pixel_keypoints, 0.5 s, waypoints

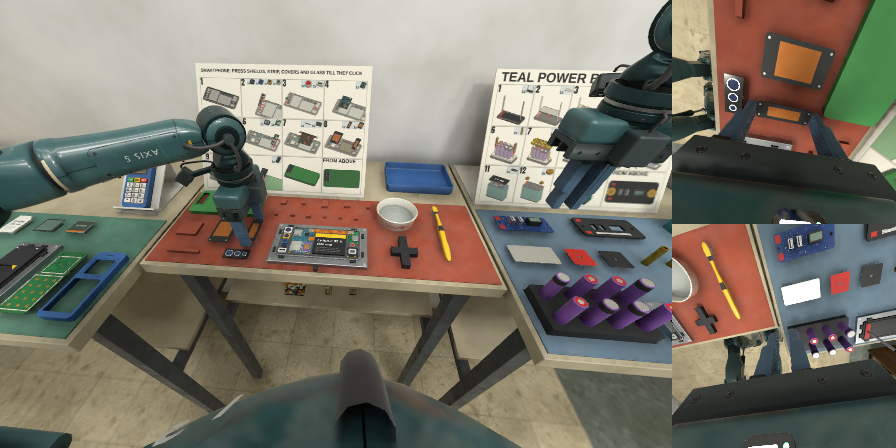R 339 -37 370, 0 74 68, 100 6 -6, 15. L -179 6 533, 0 73 68, 9 -68 73, 73. Base. Camera 387, 0 -73 -68

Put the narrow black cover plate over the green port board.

R791337499 L428414430445473440434516441 B500500500
